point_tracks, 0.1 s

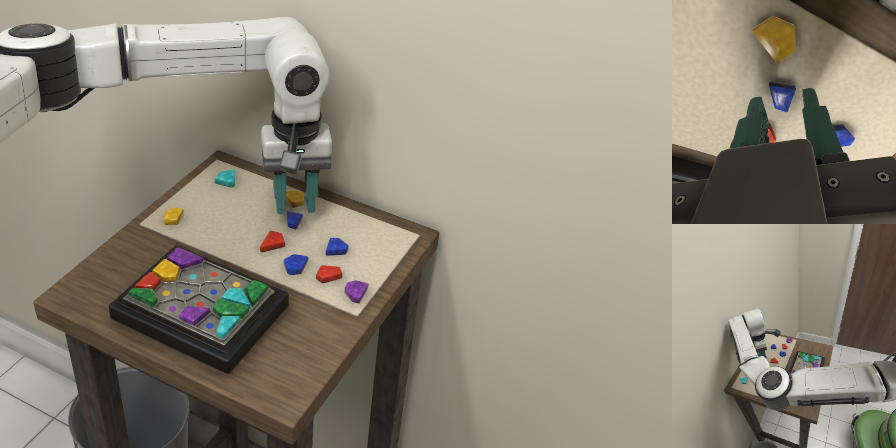R -60 -33 1298, -4 78 63, 99 -5 13, 34. Base. Camera 836, 4 -78 -63
0: (295.4, 132.6, 1.222)
1: (276.4, 201.6, 1.294)
2: (312.5, 199.9, 1.301)
base: (0.000, 0.000, 0.000)

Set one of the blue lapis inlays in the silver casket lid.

0: (295.9, 141.4, 1.231)
1: (276.9, 209.3, 1.303)
2: (312.9, 207.9, 1.309)
